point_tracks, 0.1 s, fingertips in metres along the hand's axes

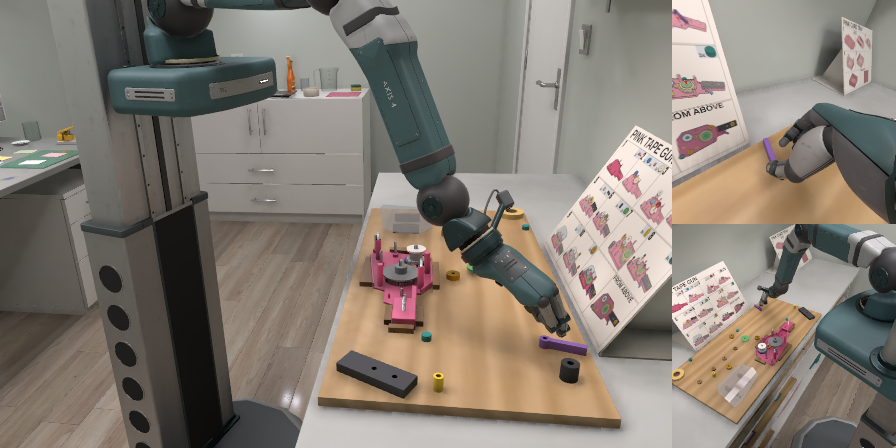R 312 143 804, 50 73 47, 35 32 -88, 16, tips 15 25 124, 15 68 125, 6 43 74. Base. Camera 493, -3 -93 -36
0: (520.1, 264.3, 0.747)
1: (540.1, 315.4, 0.819)
2: (557.1, 327.0, 0.788)
3 thumb: (0.015, 0.025, 0.124)
4 index: (0.015, 0.068, 0.125)
5 middle: (0.006, 0.043, 0.074)
base: (0.000, 0.000, 0.000)

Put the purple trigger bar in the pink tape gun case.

0: (521.2, 266.7, 0.749)
1: (541.1, 317.6, 0.820)
2: (557.9, 329.2, 0.789)
3 thumb: (0.015, 0.026, 0.124)
5 middle: (0.006, 0.044, 0.074)
